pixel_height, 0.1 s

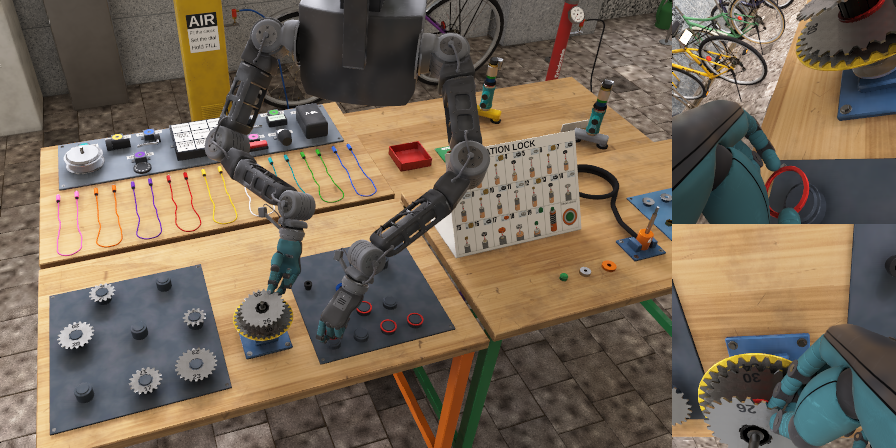R -143 1177 1110, -33 23 -91, 17 97 18, 0, tips 15 43 123, 23 54 125, 6 55 125, -10 43 56. L 14 1265 1046, -1 100 -1, 60 1 80, 23, tips 16 -20 107, 17 -72 108, 6 -45 63, -10 -43 56. Base. Camera 1303, 1 65 76, 100 -2 0

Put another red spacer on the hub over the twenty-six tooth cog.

R271291122507499504501t504523488i498488495m500491496r500500500 L333334038500500500485t500493498i501508497m500500500r500500500 B500500500
